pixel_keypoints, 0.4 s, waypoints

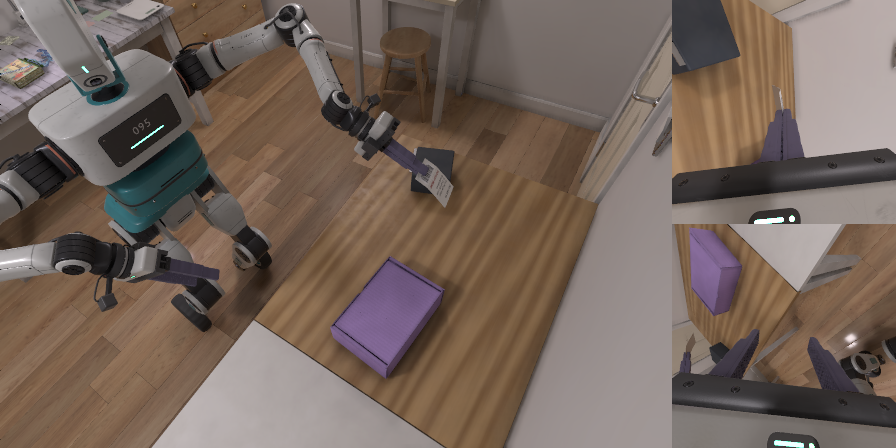R -305 122 915, 65 26 71, -76 24 61, 80. L 213 -133 999, 82 56 15, 39 -34 -85, 0. Base. Camera 1728, -10 -58 -81

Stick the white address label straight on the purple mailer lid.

R315564500379573500354583500 L546378500585418503583422497 B535496379
